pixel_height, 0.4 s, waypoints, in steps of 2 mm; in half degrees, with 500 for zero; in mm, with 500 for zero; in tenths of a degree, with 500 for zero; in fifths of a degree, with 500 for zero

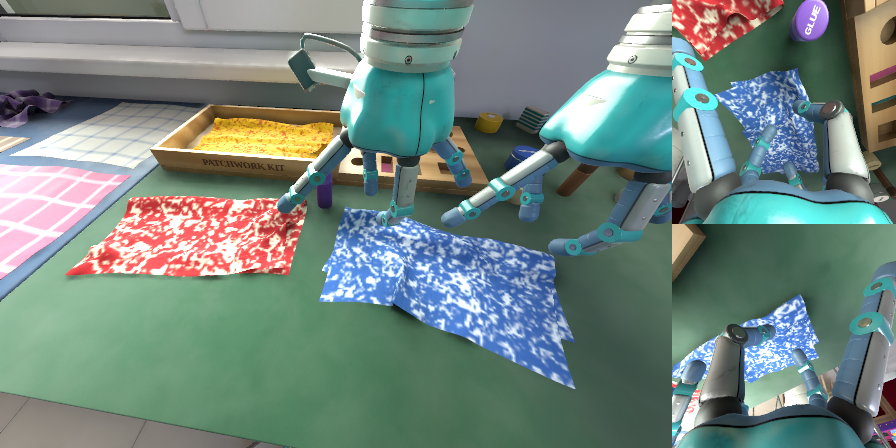R 205 163 145, 2 99 -13, 0 -13 -99, 30, tips 0 -22 123, 96 0 109, 0 22 123, -95 0 110. L 45 162 180, 0 100 3, -20 -3 98, 29, tips 0 22 123, 97 0 108, 0 -21 123, -96 0 108. Base. Head -8 48. Camera 1005, 0 74 67, 100 0 0

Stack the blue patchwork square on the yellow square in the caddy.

R542212420514505502499i499500500m500500500r498500499 L376186420501502500501t500500500i499500501m500499500r499500500 B500500500
